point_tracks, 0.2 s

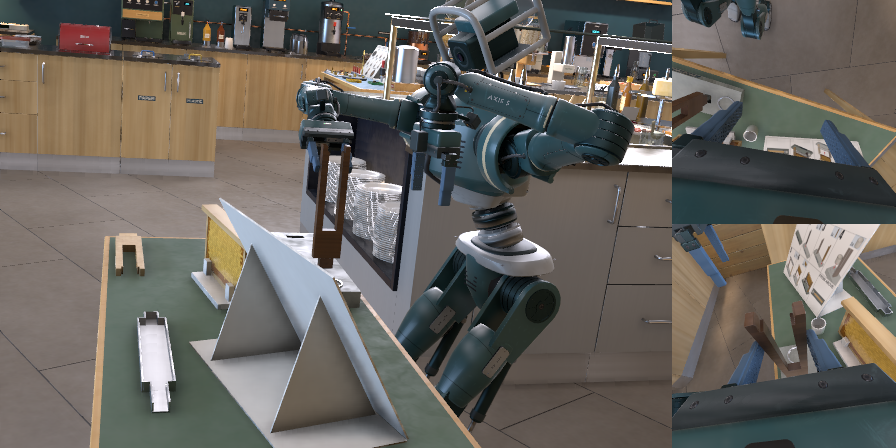R -7 -123 1725, 16 74 -65, -96 -2 -26, 59. L 176 -61 1529, -8 96 26, 33 27 -90, 110. Base. Camera 598, 9 -96 -26
0: (323.3, 127.2, 1.803)
1: (349.8, 165.7, 1.735)
2: (313.5, 164.1, 1.714)
10: (436.3, 126.7, 1.498)
11: (444.8, 198.9, 1.470)
12: (414.6, 182.5, 1.588)
base: (0.000, 0.000, 0.000)

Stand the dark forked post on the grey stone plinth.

0: (322.6, 127.4, 1.803)
1: (346.9, 165.8, 1.734)
2: (315.2, 164.4, 1.715)
10: (436.3, 126.7, 1.498)
11: (444.9, 198.8, 1.470)
12: (414.6, 182.4, 1.588)
